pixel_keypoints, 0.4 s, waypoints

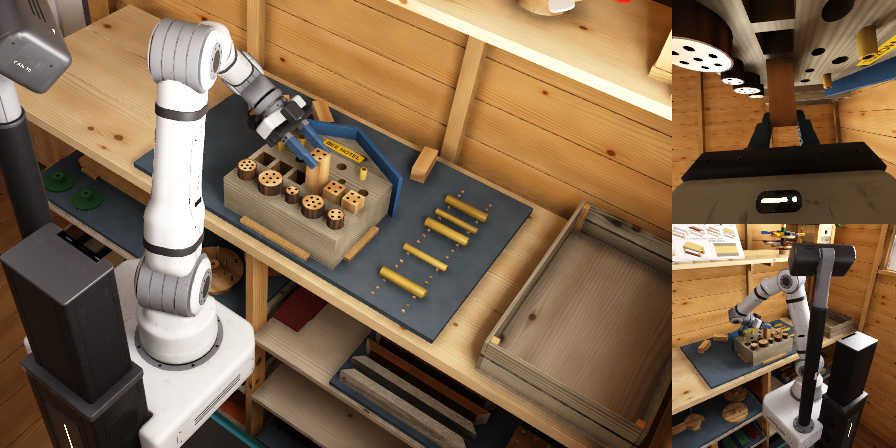R -37 -135 1512, 68 74 3, 57 -55 61, 33. Base. Camera 2049, 9 -70 -71

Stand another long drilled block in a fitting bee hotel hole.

R439364526476432533482425519 B500500500
